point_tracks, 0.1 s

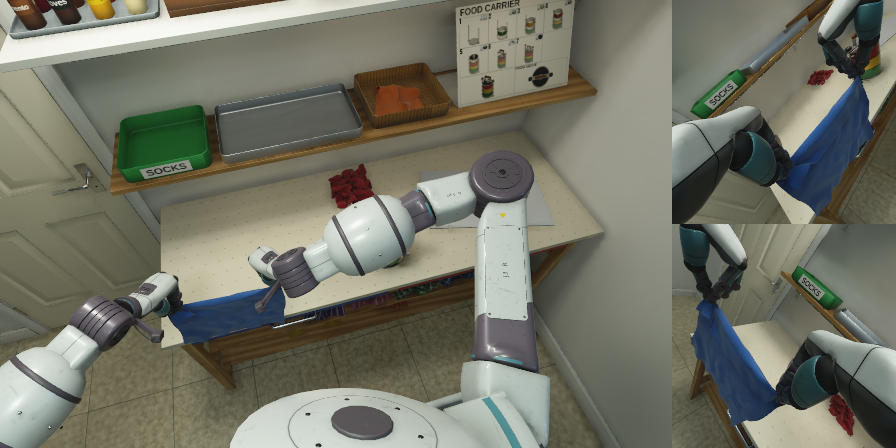R -171 150 1029, 1 52 86, -65 -65 40, 0, tips 18 47 155, 27 59 153, 6 60 153. L -412 211 996, 0 52 86, -17 84 -51, 0, tips 16 -51 153, 29 -56 153, 4 -65 156. Base. Camera 2036, -2 -58 -81
0: (262.9, 260.0, 0.926)
1: (272.7, 282.3, 1.025)
2: (268.3, 277.0, 1.033)
3: (0.018, 0.047, 0.155)
4: (0.027, 0.059, 0.153)
5: (0.006, 0.060, 0.153)
10: (156.2, 287.7, 0.893)
11: (173.1, 308.8, 0.990)
12: (176.0, 301.4, 1.001)
13: (0.016, -0.051, 0.153)
14: (0.029, -0.056, 0.153)
15: (0.004, -0.065, 0.156)
base: (0.000, 0.000, 0.000)

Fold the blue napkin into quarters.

0: (264.3, 261.4, 0.932)
1: (274.0, 283.5, 1.030)
2: (269.5, 278.0, 1.039)
3: (0.024, 0.081, 0.141)
4: (0.029, 0.044, 0.146)
5: (0.007, 0.053, 0.149)
10: (152.3, 291.1, 0.897)
11: (169.5, 311.7, 0.995)
12: (172.4, 304.3, 1.005)
13: (0.024, -0.079, 0.142)
14: (0.029, -0.044, 0.147)
15: (0.006, -0.052, 0.149)
